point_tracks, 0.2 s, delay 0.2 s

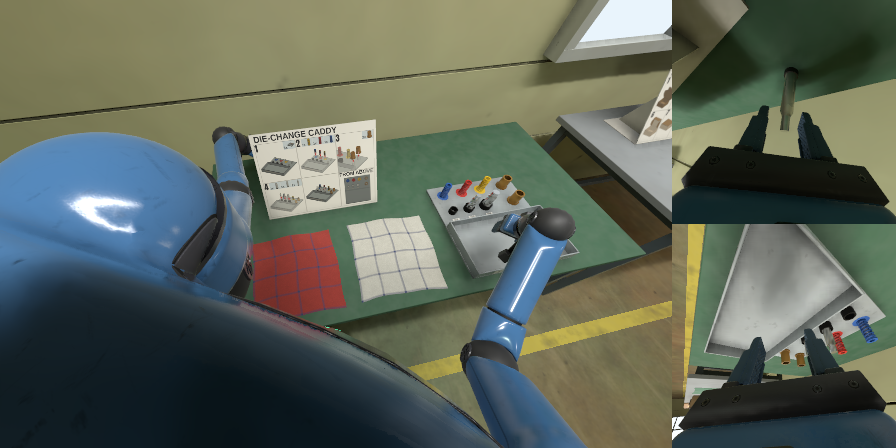R 516 27 724, 28 11 95, -84 -45 30, 56. L -286 -289 999, 35 -4 93, -84 -46 30, 43. Base. Camera 760, 0 -54 -84
0: (525.8, 228.4, 0.609)
1: (520.1, 237.8, 0.713)
2: (493.6, 226.1, 0.735)
10: (245.8, 145.8, 0.887)
11: (260.5, 150.5, 1.009)
12: (271.8, 156.1, 0.990)
base: (0.000, 0.000, 0.000)

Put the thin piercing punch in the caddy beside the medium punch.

0: (525.9, 228.4, 0.609)
1: (520.2, 237.8, 0.713)
2: (493.7, 226.2, 0.735)
10: (247.8, 150.6, 0.906)
11: (261.9, 154.6, 1.027)
12: (273.0, 160.3, 1.009)
